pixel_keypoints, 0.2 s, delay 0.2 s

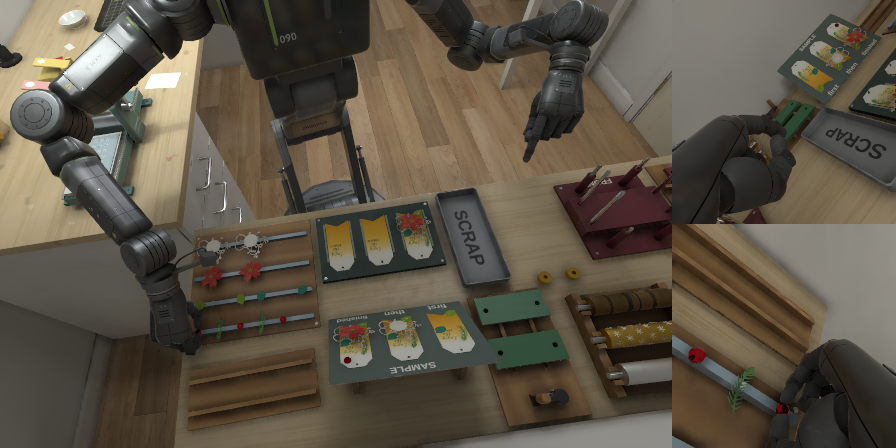R -294 236 754, 10 52 85, 12 84 -53, 5, tips 18 30 106, 18 57 108, 6 43 74, -10 40 66, -21 39 60. L 409 -170 733, 0 71 70, 32 -67 67, 0, tips 33 -78 94, 29 -110 122, 6 -40 64, -10 -38 59, -22 -38 55. Base. Camera 747, -9 -50 -86

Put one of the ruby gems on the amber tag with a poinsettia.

R335639501363656499362669503t500503499i500499499m500500496r500501496l500501496 L720292500694373500695381500t500500500i500500500m500500500r500500500l500500500 B500500500
